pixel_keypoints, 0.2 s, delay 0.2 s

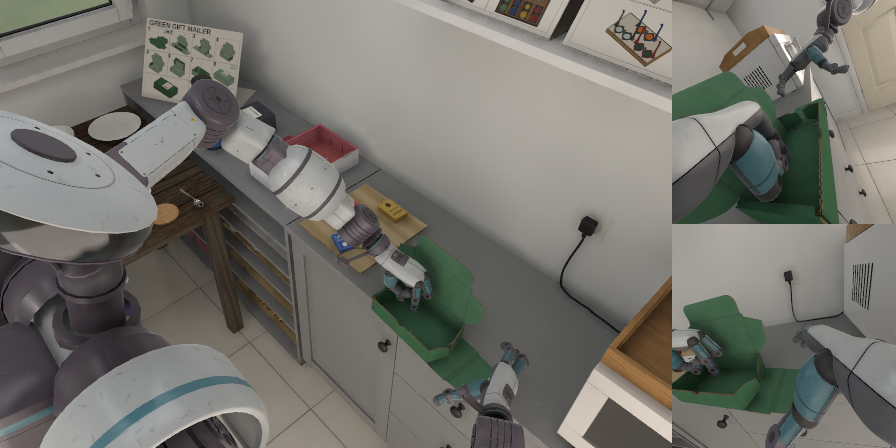R 299 333 1229, -35 5 94, 82 -46 33, 119, tips 21 -44 130, 30 159 131, 6 160 131. L 197 204 1392, 26 79 55, -84 -11 54, 0, tips 29 -54 100, 26 -60 154, 9 -55 93. Base. Camera 1958, -1 -72 -69

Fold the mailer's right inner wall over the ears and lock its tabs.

R659728493606748494653697494t500500500m500500500 L570566501575620498583623496t500500500i500500500m500500501 B500500500
